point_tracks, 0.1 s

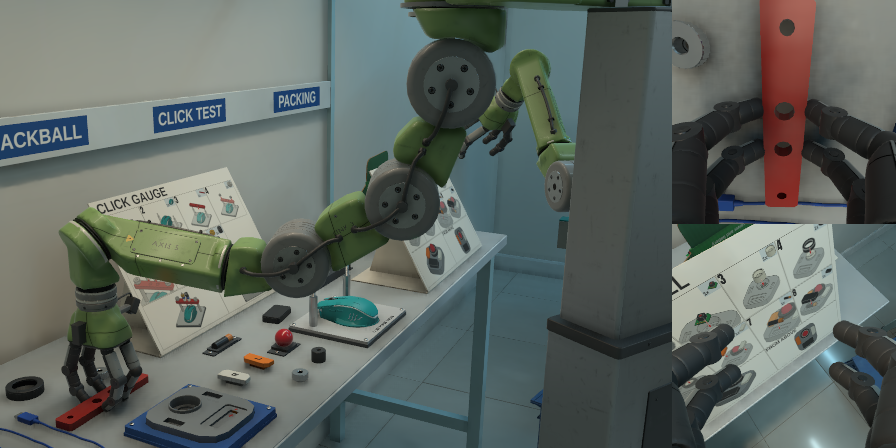R 329 -183 1723, -32 57 76, 88 -11 45, 74, tips 18 -45 146, 18 45 147, -18 45 147, -18 -45 147. L -360 266 1135, -1 97 25, 91 11 -40, 27, tips 18 21 146, 18 -21 146, -18 -21 146, -18 21 146. Base. Camera 562, 1 -97 -25
0: (499.0, 110.8, 1.632)
1: (458.0, 146.8, 1.702)
2: (489.8, 144.3, 1.745)
3: (0.018, -0.045, 0.146)
4: (0.018, 0.045, 0.147)
5: (-0.018, 0.045, 0.147)
6: (-0.018, -0.045, 0.147)
10: (97.7, 321.9, 1.105)
11: (115.1, 397.1, 1.125)
12: (91.7, 390.8, 1.144)
13: (0.018, 0.021, 0.146)
14: (0.018, -0.021, 0.146)
15: (-0.018, -0.021, 0.146)
16: (-0.018, 0.021, 0.146)
base: (0.000, 0.000, 0.000)

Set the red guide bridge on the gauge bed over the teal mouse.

0: (499.0, 110.8, 1.632)
1: (457.9, 146.8, 1.702)
2: (489.9, 144.3, 1.745)
10: (98.3, 311.4, 1.102)
11: (111.9, 386.0, 1.126)
12: (96.0, 381.9, 1.139)
13: (0.018, 0.010, 0.142)
14: (0.018, -0.003, 0.139)
15: (-0.018, -0.003, 0.139)
16: (-0.018, 0.003, 0.139)
